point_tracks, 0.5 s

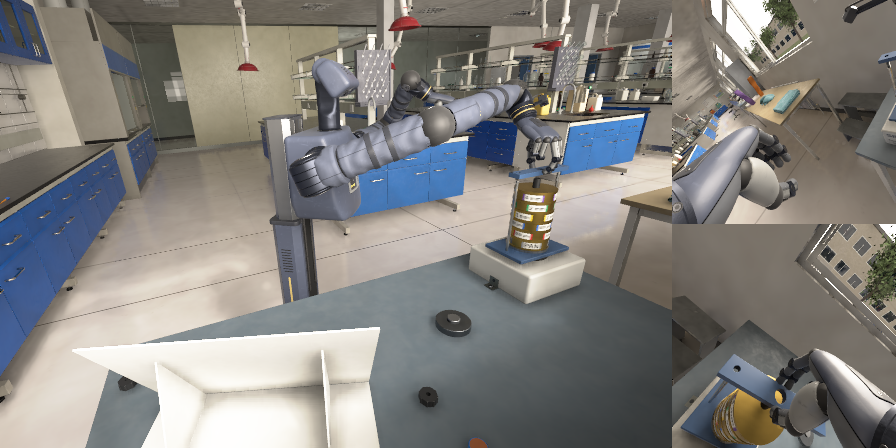R 557 -153 903, 7 94 34, 37 30 -88, 28, tips 14 23 124, 24 66 126, 6 67 125, -10 43 55, -22 42 50. L 435 -381 1269, 31 89 33, -95 26 19, 24, tips 15 -27 124, 21 -66 126, 4 -66 125, -13 -67 122, -27 -69 109. Base. Camera 574, -5 -93 -38
0: (546.4, 120.7, 0.862)
1: (531.8, 165.4, 0.924)
2: (548.1, 168.1, 0.882)
3: (0.014, 0.023, 0.124)
4: (0.024, 0.066, 0.126)
5: (0.006, 0.067, 0.125)
6: (-0.010, 0.043, 0.055)
7: (-0.022, 0.042, 0.050)
10: (442.6, 91.1, 1.229)
11: (443.2, 125.0, 1.273)
12: (454.9, 121.4, 1.264)
13: (0.015, -0.027, 0.124)
14: (0.021, -0.066, 0.126)
15: (0.004, -0.066, 0.125)
16: (-0.013, -0.067, 0.122)
17: (-0.027, -0.069, 0.109)
base: (0.000, 0.000, 0.000)

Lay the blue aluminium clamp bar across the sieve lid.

0: (545.8, 126.0, 0.866)
1: (533.5, 170.4, 0.924)
2: (544.5, 172.6, 0.894)
3: (0.017, 0.049, 0.116)
4: (0.022, 0.052, 0.121)
5: (0.006, 0.055, 0.120)
6: (-0.010, 0.044, 0.055)
7: (-0.021, 0.041, 0.051)
10: (442.5, 91.1, 1.229)
11: (443.1, 125.0, 1.273)
12: (454.9, 121.3, 1.264)
13: (0.015, -0.026, 0.124)
16: (-0.013, -0.066, 0.122)
